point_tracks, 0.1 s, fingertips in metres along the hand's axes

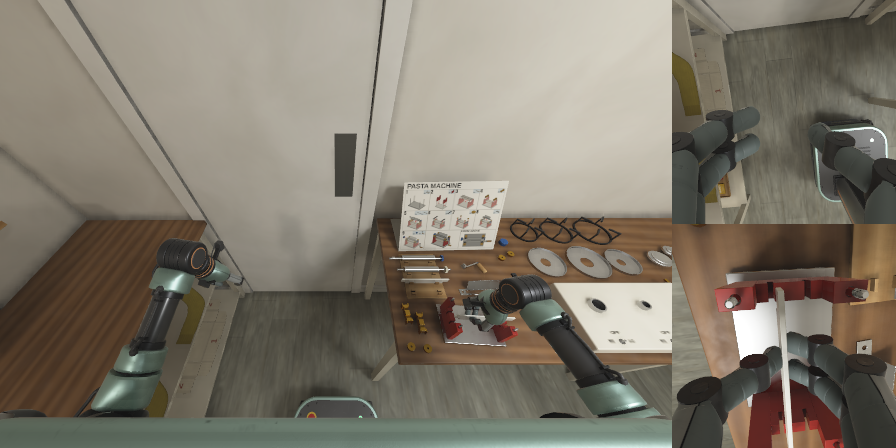R 425 287 712, 0 57 82, 6 -82 57, 0, tips 0 -7 145, 12 7 146, -12 7 146. L -330 175 704, 0 46 89, 99 15 -7, 36, tips 0 27 146, 12 -26 147, -12 -26 147. Base. Head 0 49. Camera 844, 0 -65 -76
0: (493.9, 304.6, 0.613)
1: (472.8, 318.7, 0.706)
2: (470.9, 311.9, 0.717)
3 thumb: (0.000, -0.007, 0.145)
4 index: (0.012, 0.007, 0.146)
5 middle: (-0.012, 0.007, 0.146)
10: (208.4, 269.3, 0.597)
11: (236.3, 281.6, 0.702)
12: (219.0, 278.6, 0.706)
13 thumb: (0.000, 0.027, 0.146)
14 index: (0.012, -0.026, 0.147)
15 middle: (-0.012, -0.026, 0.147)
base: (0.000, 0.000, 0.000)
head: (0.001, 0.856)

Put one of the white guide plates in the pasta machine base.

0: (492.5, 306.1, 0.617)
1: (471.8, 320.1, 0.710)
2: (469.9, 313.3, 0.722)
3 thumb: (0.000, 0.021, 0.126)
4 index: (0.012, -0.015, 0.134)
5 middle: (-0.012, -0.015, 0.134)
10: (208.4, 269.4, 0.596)
11: (236.4, 281.7, 0.701)
12: (219.0, 278.7, 0.705)
14 index: (0.012, -0.027, 0.147)
15 middle: (-0.012, -0.027, 0.147)
head: (0.002, 0.855)
